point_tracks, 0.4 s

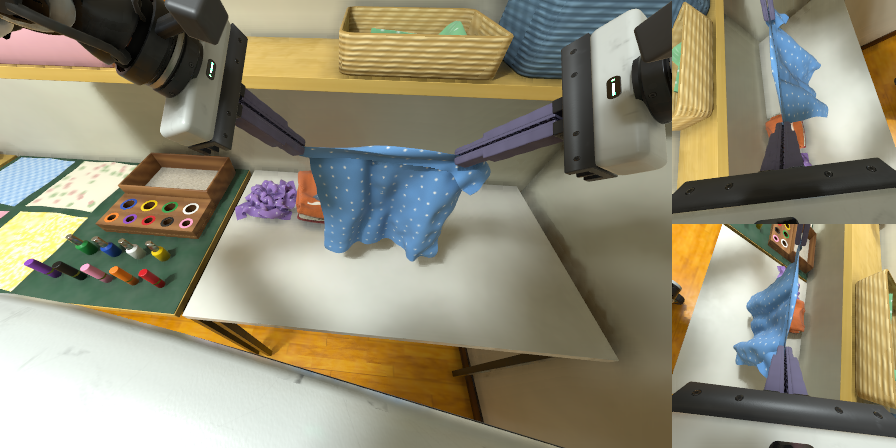R 196 -102 336, -38 6 92, 8 -99 10, 2. L -65 -125 354, 48 14 87, -9 99 -11, 2. Base. Head 14 52. Camera 1361, 0 -62 -79
0: (575.9, 114.2, 0.225)
1: (465.8, 162.3, 0.335)
2: (466.0, 148.1, 0.337)
10: (224.4, 96.1, 0.250)
11: (292.7, 150.7, 0.352)
12: (294.3, 137.2, 0.355)
base: (0.000, 0.000, 0.000)
head: (0.245, 0.906)

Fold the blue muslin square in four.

0: (581.4, 113.5, 0.225)
1: (471.4, 161.7, 0.336)
2: (471.7, 148.5, 0.339)
10: (220.3, 95.5, 0.251)
11: (288.0, 149.6, 0.355)
12: (289.4, 137.7, 0.358)
